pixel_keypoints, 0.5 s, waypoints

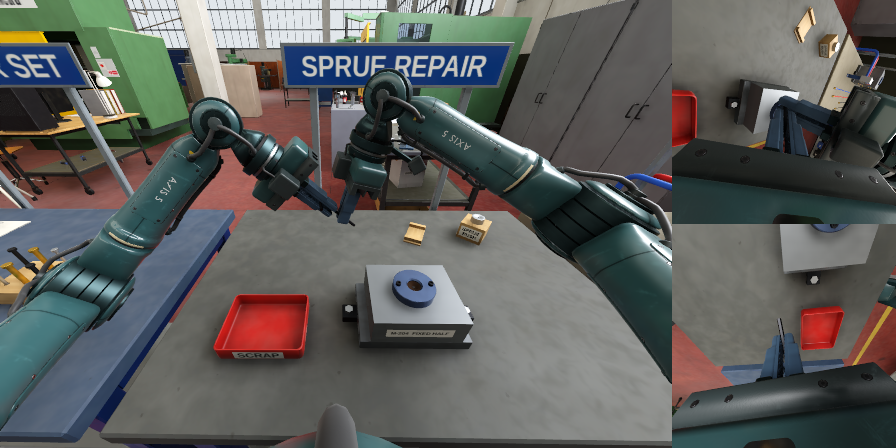R 14 -17 432, -29 78 55, 12 60 -79, 5. L -14 -31 411, 71 51 49, 70 -62 -36, 4. Base. Head 0 34. Camera 441, 0 -82 -57

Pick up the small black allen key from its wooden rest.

R529398500505481495507490506 L436411500495468502488479497 B498476499 E501500
